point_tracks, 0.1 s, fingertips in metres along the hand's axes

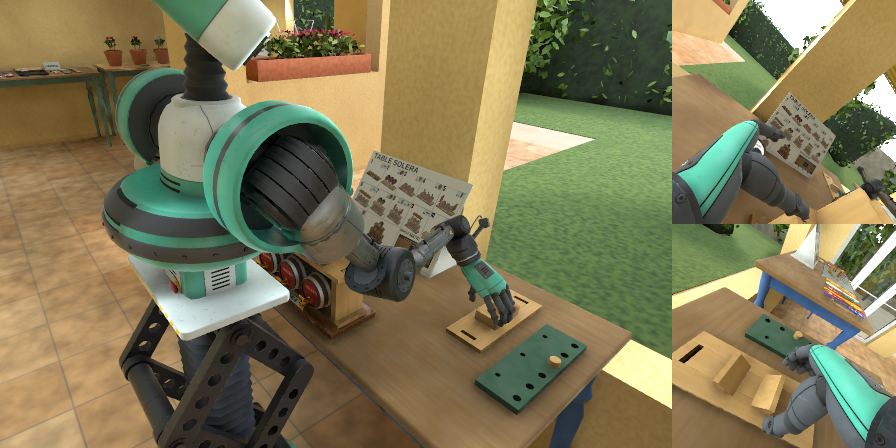R 379 204 1071, 13 83 54, 63 36 -69, 82, tips 15 -1 124, 21 95 125, 4 95 125, -12 96 122, -28 96 106. L -232 -135 1339, 85 36 -39, -51 37 -77, 96, tips 16 12 123, 23 -102 126, 6 -106 126, -10 -40 66, -21 -39 59. Base. Camera 712, 2 -90 -44
0: (491.8, 268.2, 1.005)
1: (471.1, 296.1, 1.106)
2: (507.0, 316.2, 1.035)
3 thumb: (0.015, -0.001, 0.124)
4 index: (0.021, 0.095, 0.125)
5 middle: (0.004, 0.095, 0.125)
6 ring: (-0.012, 0.096, 0.122)
7 little: (-0.028, 0.096, 0.106)
10: (230.3, 167.2, 1.385)
11: (247.2, 185.0, 1.294)
12: (271.4, 173.9, 1.384)
13 thumb: (0.016, 0.012, 0.123)
14 index: (0.023, -0.102, 0.126)
15 middle: (0.006, -0.106, 0.126)
16 ring: (-0.010, -0.040, 0.066)
17 little: (-0.021, -0.039, 0.059)
base: (0.000, 0.000, 0.000)

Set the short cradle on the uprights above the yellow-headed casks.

0: (491.6, 273.5, 1.013)
1: (471.1, 300.6, 1.113)
2: (506.7, 321.0, 1.043)
3 thumb: (0.015, -0.002, 0.124)
6 ring: (-0.012, 0.095, 0.122)
10: (230.4, 167.2, 1.385)
11: (247.2, 185.0, 1.294)
12: (271.5, 173.9, 1.384)
13 thumb: (0.016, 0.012, 0.124)
14 index: (0.024, -0.106, 0.124)
17 little: (-0.021, -0.039, 0.060)
base: (0.000, 0.000, 0.001)
